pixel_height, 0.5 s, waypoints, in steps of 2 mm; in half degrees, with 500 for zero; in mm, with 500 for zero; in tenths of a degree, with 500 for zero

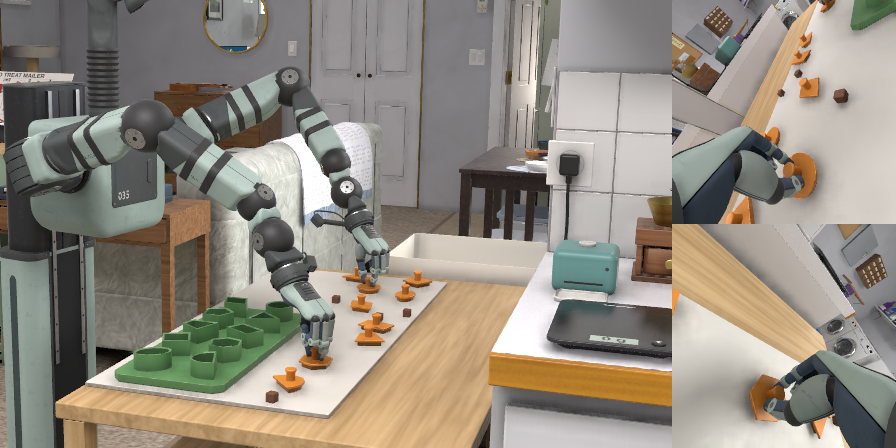R -23 512 1604, 0 100 0, 69 0 -72, 5, tips 13 26 105, 13 50 106, 6 36 63, -8 34 56. L 81 512 2107, 0 100 0, -63 0 77, 6, tips 13 -25 104, 13 -50 106, 5 -37 62, -9 -34 55. Base. Camera 1305, 0 18 98, 100 -2 0

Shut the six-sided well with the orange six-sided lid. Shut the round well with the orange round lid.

R310340406500499501495t501513496i502487495m500500497r500500497 L365270408500500500494t501488497i502511496m500500497r500500498 B500500500
